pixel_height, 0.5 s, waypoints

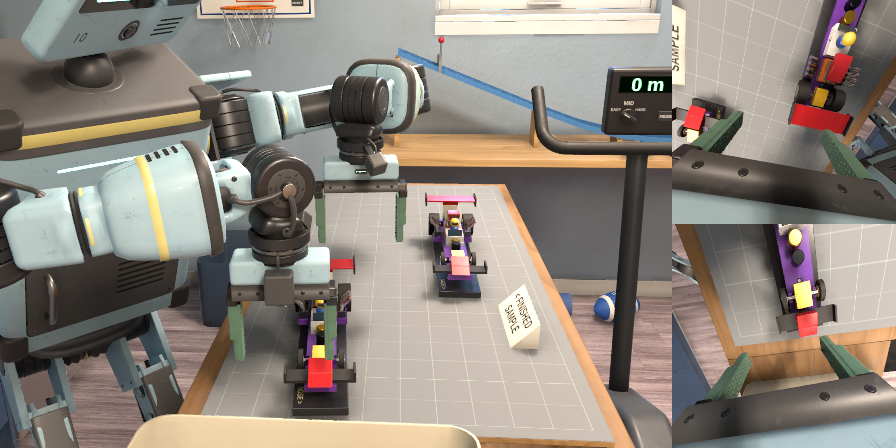R -68 422 737, 0 100 -1, 100 0 1, 96. L 33 384 1023, 0 100 -1, -100 0 0, 109. Base. Camera 528, 0 34 94, 100 1 0

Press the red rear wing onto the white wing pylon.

R167360134501500500514 L390222157501500500500 B500500500
